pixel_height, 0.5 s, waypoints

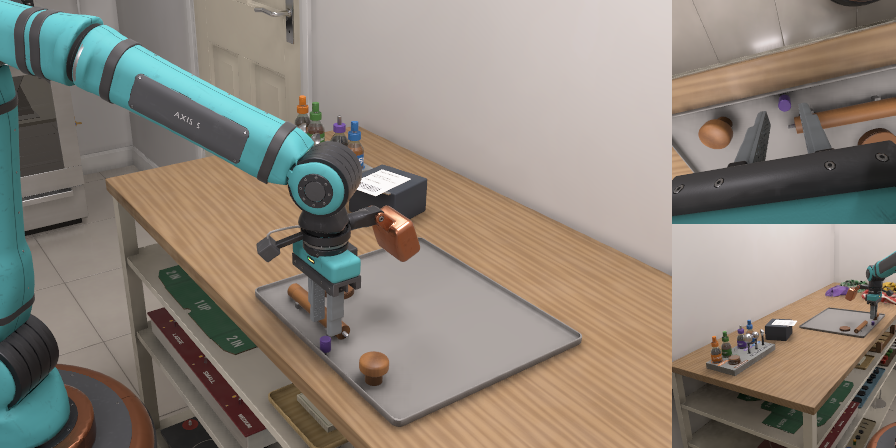R -13 622 953, 0 100 0, -55 0 84, 35. Base. Camera 680, 0 44 90, 100 0 0

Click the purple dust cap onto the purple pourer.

R325338023
